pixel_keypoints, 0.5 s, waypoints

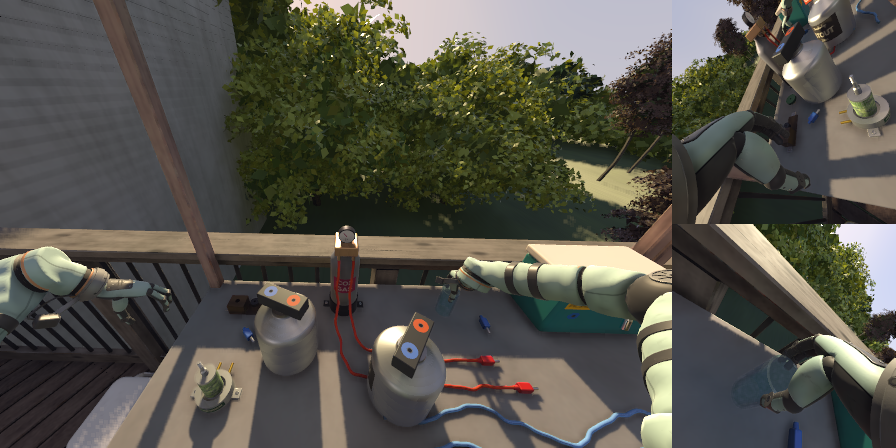R 374 224 733, -1 85 53, 36 -49 79, 46, tips 13 11 105, 20 69 105, 5 69 105. L -443 210 530, -1 85 53, -80 31 -51, 54, tips 13 -6 105, 20 -72 106, 5 -72 105. Base. Camera 666, 1 -85 -53

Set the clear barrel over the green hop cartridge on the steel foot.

R626550480615601489614584475t503534490i498482496m500482495 L288576500291644496333618503t500501500i500500500m500500500 B500500500
